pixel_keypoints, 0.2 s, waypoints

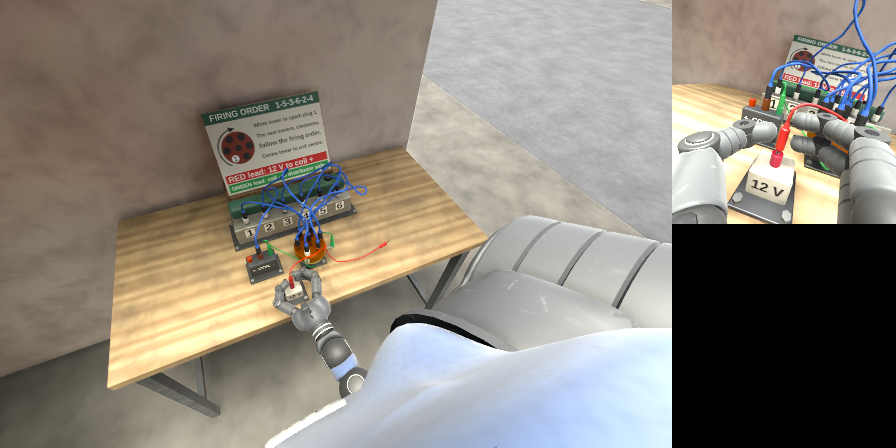R -141 164 910, -54 -65 53, 83 -53 20, 16, tips 0 -20 158, 15 19 160, -15 19 160. Base. Head -38 50. Camera 900, 0 -64 -77

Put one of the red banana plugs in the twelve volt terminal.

R471622490448580496455571489t500500500i500500500m500500500 B500500500
